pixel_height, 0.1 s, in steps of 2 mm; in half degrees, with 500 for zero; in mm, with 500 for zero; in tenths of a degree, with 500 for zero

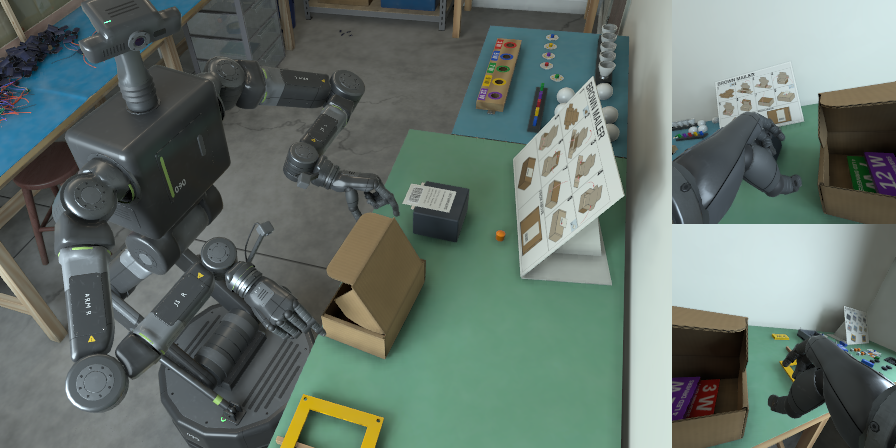R -123 910 642, 60 80 -9, 45 -43 -78, 32, tips 15 15 125, 15 79 125, 7 43 74, -10 40 66, -22 39 59. L 22 911 924, 42 80 -43, -90 43 -8, 40, tips 15 -9 124, 15 -84 125, 6 -43 74, -10 -40 66, -21 -39 59. Base. Camera 1825, -6 70 71, 100 9 0

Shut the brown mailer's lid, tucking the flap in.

R312326459494497521501t500500500i500500500m500500500r500500500l500500500 L382215459521503506501t500500500i500499500m500500500r500500500l500500500 B500500500
